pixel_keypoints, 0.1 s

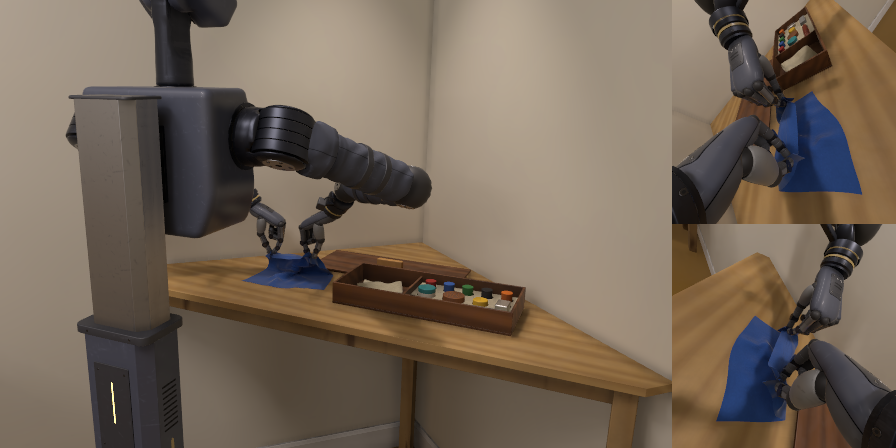R -67 85 1647, -1 97 23, -85 -13 51, 0, tips 14 40 123, 16 55 124, 7 45 62, -10 43 56, -22 42 51. L -185 73 1693, -1 97 23, -100 -4 9, 0, tips 16 -41 122, 17 -55 123, 7 -45 63, -10 -43 56, -22 -41 51. Base. Camera 550, 1 -97 -24

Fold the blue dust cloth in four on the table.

R474485495477550495471548495t503513495i502487495m500500501r500499500l500500500 L434480495t501488496i502511496m500500500r500500500l501501501 B500500500
